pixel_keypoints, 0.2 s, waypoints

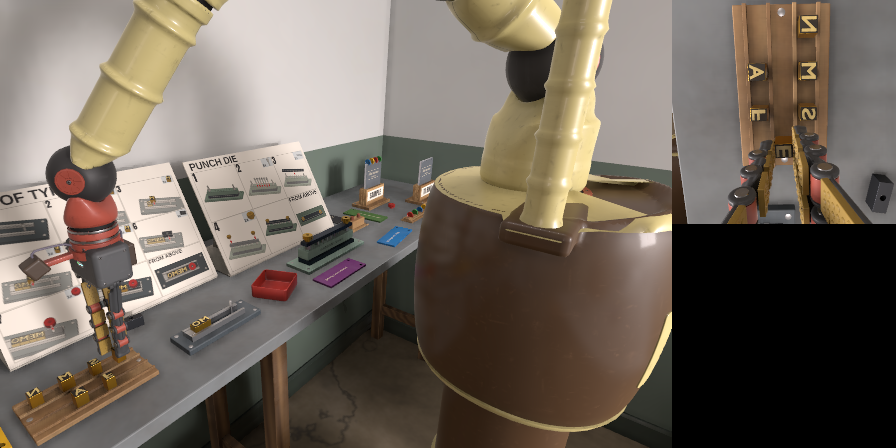R -357 191 644, -3 93 36, -81 -23 54, 16. Base. Camera 1332, 2 -93 -36

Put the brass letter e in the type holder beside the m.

R275549500295651509283645493 B500500500
